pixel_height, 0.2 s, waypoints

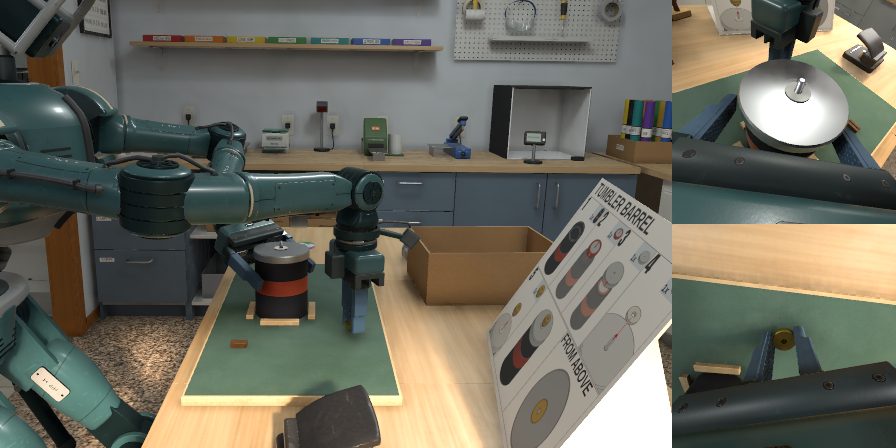R 33 372 893, -1 100 0, 36 0 -93, 24. L -84 324 979, 67 43 -61, -68 2 -73, 108. Base. Camera 408, 0 24 97, 100 -1 0

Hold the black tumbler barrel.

R346294076500501500496 L282271085 B500501500
